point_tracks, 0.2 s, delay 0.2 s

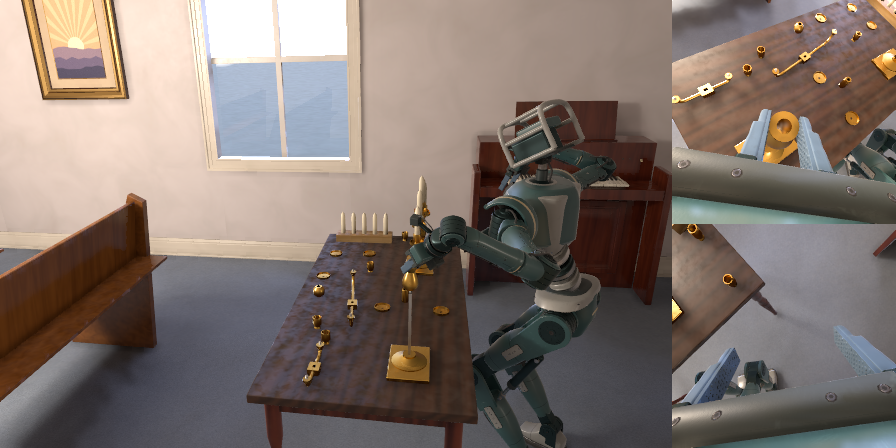R 750 -174 2309, -29 77 57, 64 -28 71, 110. L 205 117 1446, -38 48 79, 82 -23 53, 31. Base. Camera 930, -3 -94 -34
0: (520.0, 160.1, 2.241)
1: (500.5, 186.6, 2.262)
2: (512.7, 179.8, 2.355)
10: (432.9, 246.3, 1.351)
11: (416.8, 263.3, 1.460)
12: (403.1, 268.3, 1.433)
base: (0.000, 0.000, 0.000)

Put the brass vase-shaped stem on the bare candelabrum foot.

0: (520.2, 160.1, 2.241)
1: (500.6, 186.6, 2.262)
2: (512.8, 179.8, 2.355)
10: (432.6, 248.8, 1.354)
11: (412.4, 267.0, 1.455)
12: (407.0, 269.0, 1.444)
